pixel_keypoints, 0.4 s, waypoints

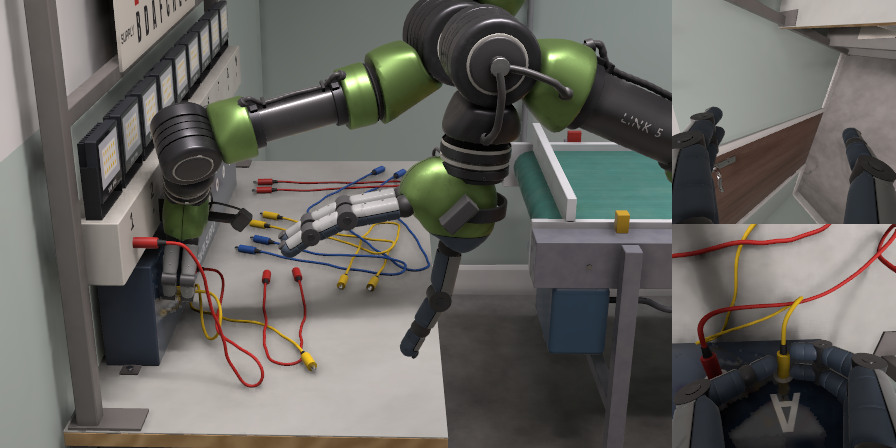R -205 93 1338, -11 94 31, 4 32 -95, 11, tips 0 -15 128, 12 13 131, -12 12 130. L 18 59 897, -70 68 22, 71 64 29, 126, tips 0 75 145, 12 -74 147, -12 -74 147. Base. Camera 645, -2 -93 -37

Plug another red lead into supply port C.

R360455499357575503353593495t500494501i500507500m500508500 L617460500i500500500m500500500
